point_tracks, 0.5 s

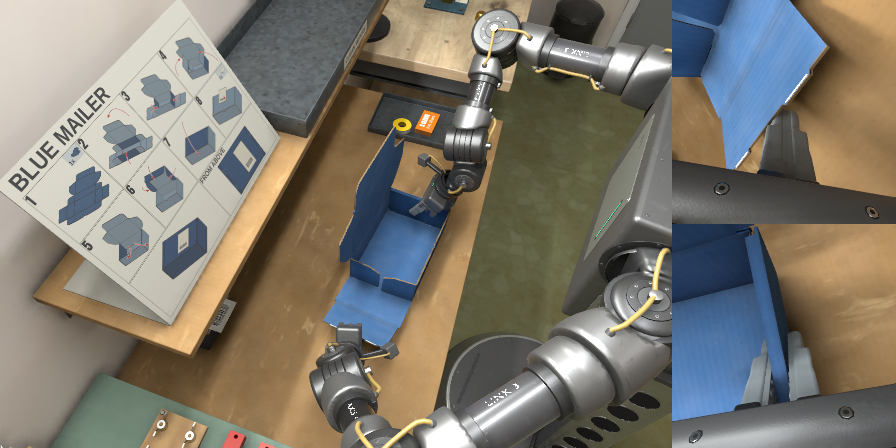R 207 -40 1312, -44 38 81, 44 -70 56, 9. L 39 251 1090, 14 -3 99, -1 100 3, 0. Base. Camera 1073, 0 -59 -80
0: (443.3, 187.2, 1.215)
1: (413.0, 211.4, 1.304)
2: (417.0, 203.8, 1.321)
10: (346.6, 355.8, 0.971)
11: (353.1, 344.5, 1.090)
12: (353.2, 335.2, 1.089)
base: (0.000, 0.000, 0.000)

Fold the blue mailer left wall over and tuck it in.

0: (442.4, 189.4, 1.210)
1: (413.2, 211.4, 1.305)
2: (416.0, 205.9, 1.315)
10: (360.9, 318.1, 0.953)
11: (363.7, 305.6, 1.072)
12: (365.8, 296.6, 1.070)
